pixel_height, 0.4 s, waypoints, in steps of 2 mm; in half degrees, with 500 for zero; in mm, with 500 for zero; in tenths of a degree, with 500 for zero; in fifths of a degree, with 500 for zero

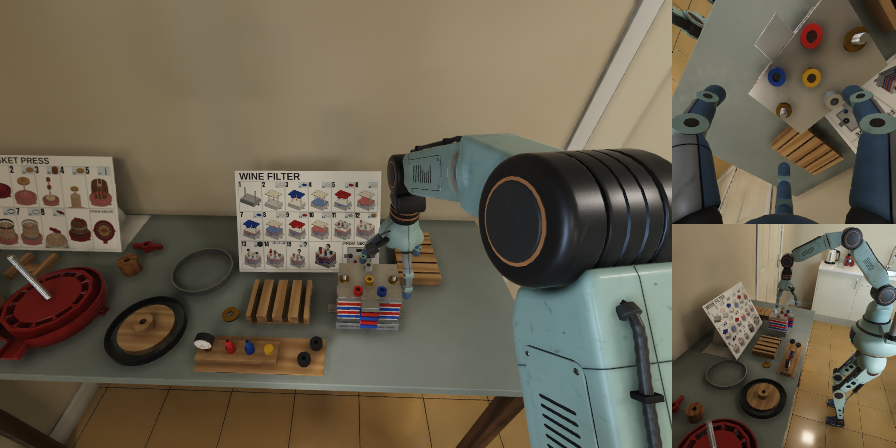R 140 546 502, 0 100 -1, -18 1 98, 140, tips 0 -78 147, 67 39 147, -67 39 147. Base. Head 1 40. Camera 1567, 0 64 77, 100 0 0

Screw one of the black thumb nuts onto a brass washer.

R387266516502485499466t500514500i483490500m517490500 B500500500 E500500
